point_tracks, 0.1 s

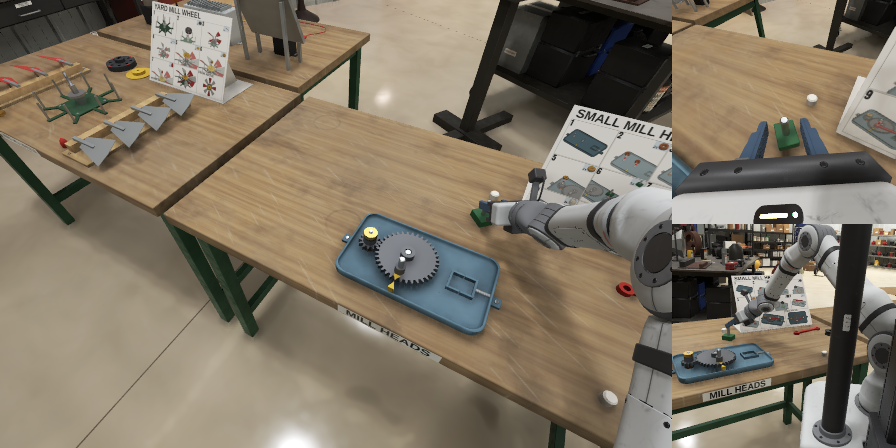R 396 -48 824, -4 -24 97, 100 -4 3, 45. Base. Head 65 49. Camera 669, 0 -66 -75
0: (521.4, 213.7, 0.708)
1: (480.3, 204.2, 0.823)
2: (505.7, 203.3, 0.825)
base: (0.000, 0.000, 0.000)
head: (1.139, 0.850)

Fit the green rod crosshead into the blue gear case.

0: (515.5, 217.1, 0.732)
1: (476.2, 207.3, 0.847)
2: (500.9, 206.3, 0.849)
